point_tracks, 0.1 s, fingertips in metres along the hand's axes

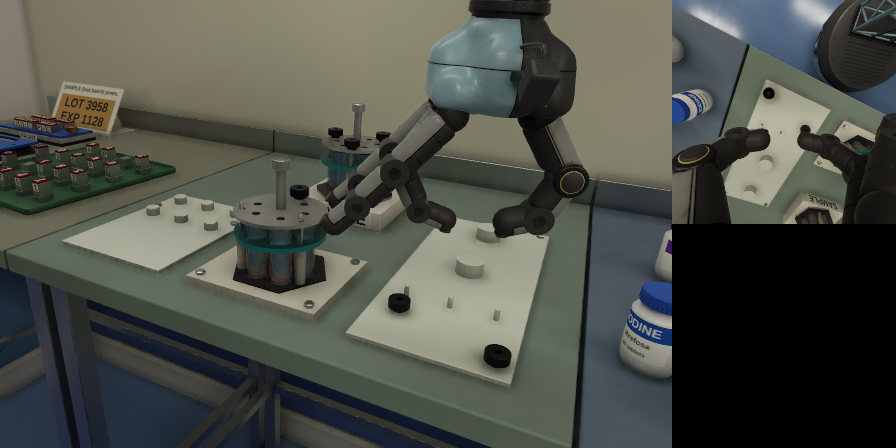R 123 4 455, -5 93 37, -100 -7 4, 32, tips 0 -29 158, 30 123 159, 0 26 160, -30 123 159. Camera 295, 4 -93 -37
0: (494.4, 90.3, 0.411)
1: (501.4, 229.8, 0.454)
2: (443.1, 225.7, 0.457)
3 thumb: (0.000, -0.029, 0.158)
4 index: (0.030, 0.123, 0.159)
5 middle: (0.000, 0.026, 0.160)
6 ring: (-0.030, 0.123, 0.159)

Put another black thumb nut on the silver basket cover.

0: (522.0, 134.4, 0.402)
1: (525.7, 271.0, 0.448)
2: (467.3, 269.2, 0.445)
4 index: (0.030, 0.126, 0.157)
5 middle: (0.000, 0.027, 0.160)
6 ring: (-0.030, 0.125, 0.156)
